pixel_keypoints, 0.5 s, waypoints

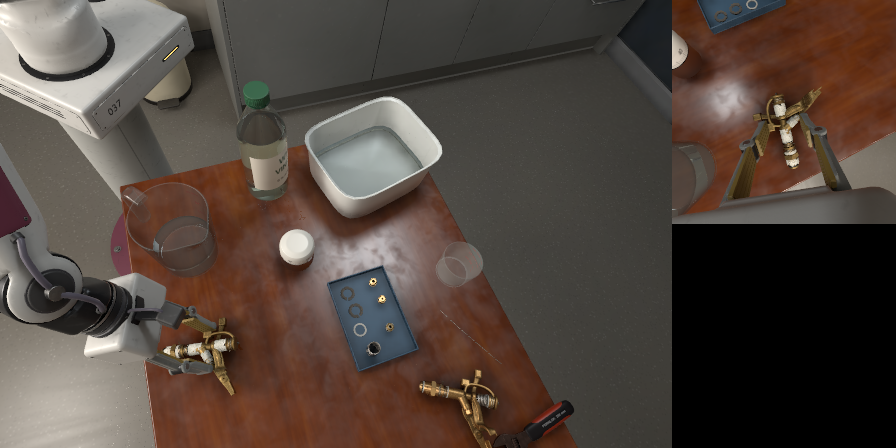R -213 193 623, 35 48 80, 8 84 -54, 53. Camera 1440, 8 -46 -89

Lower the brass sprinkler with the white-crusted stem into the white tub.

R295634405360638419355704423
